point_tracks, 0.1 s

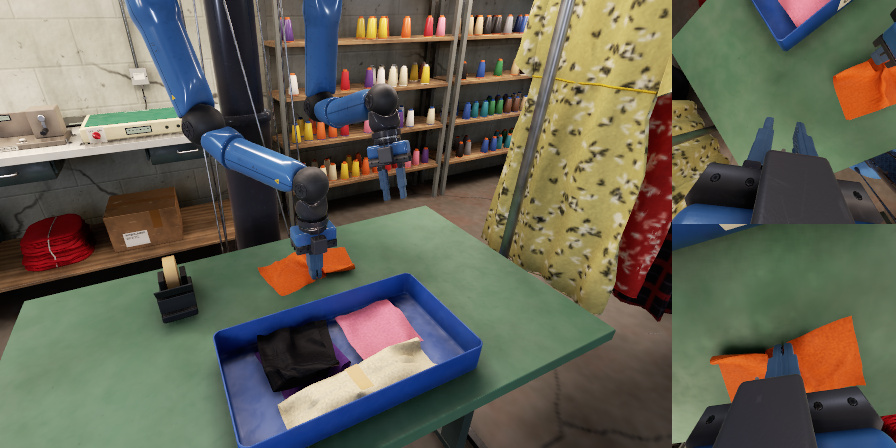R -49 113 879, 1 87 49, -92 20 -34, 2. L 144 -73 903, 16 97 16, -92 9 39, 30. Base. Camera 548, -1 -87 -49
0: (312.1, 226.9, 0.820)
1: (318.6, 269.6, 0.882)
2: (309.7, 271.9, 0.875)
10: (386.9, 143.6, 0.884)
11: (384.0, 194.5, 0.913)
12: (404.1, 192.0, 0.893)
base: (0.000, 0.000, 0.000)

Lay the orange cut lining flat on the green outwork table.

0: (311.8, 222.7, 0.817)
1: (318.4, 265.8, 0.879)
2: (309.2, 268.2, 0.872)
10: (386.8, 143.5, 0.885)
11: (383.9, 194.3, 0.913)
12: (403.9, 191.8, 0.893)
